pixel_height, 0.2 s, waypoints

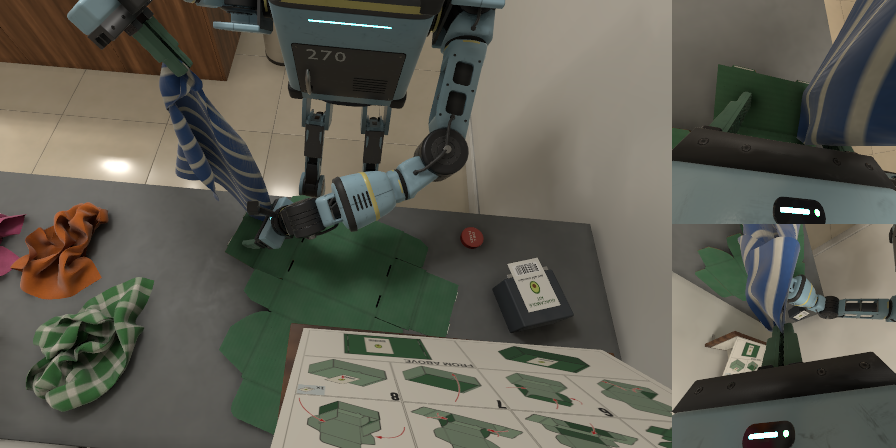R -211 394 444, 56 80 -22, 37 -1 93, 3. L -171 863 414, -62 74 25, 36 0 93, 87. Base. Camera 896, 3 90 44, 100 -3 0

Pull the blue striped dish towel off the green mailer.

R179062502500500499497 L257227026499502500499 B499501500
